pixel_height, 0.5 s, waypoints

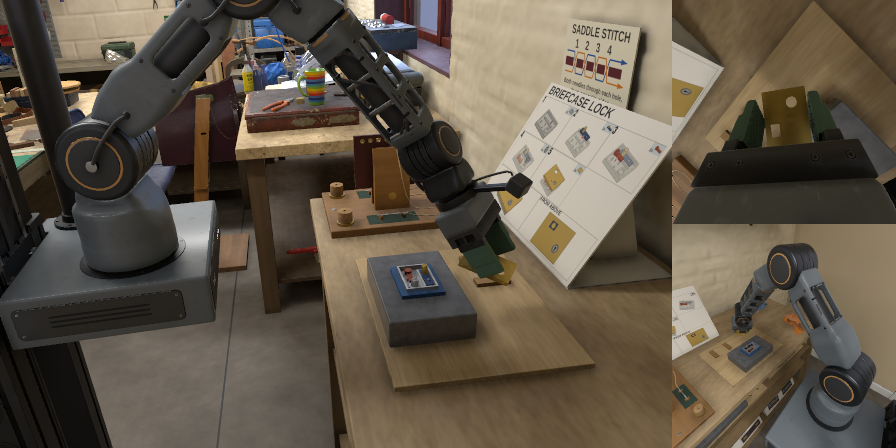R 219 397 709, 50 84 -22, -51 8 -86, 55. Base. Camera 507, -2 42 91, 100 5 0

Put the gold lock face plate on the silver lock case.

R454253111491569502490 B500500500
